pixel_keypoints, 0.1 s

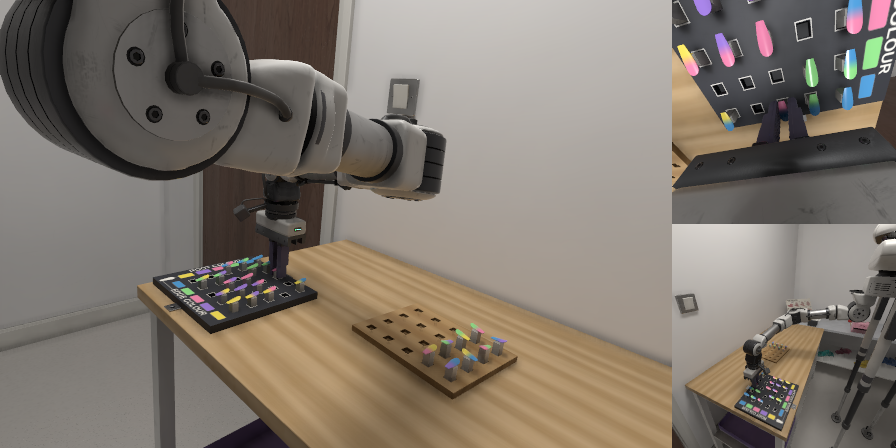R -123 99 904, -8 96 27, -70 -25 67, 12. Base. Camera 382, 9 -96 -27

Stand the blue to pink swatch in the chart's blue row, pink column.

R444488500447573497436564504 B500500500
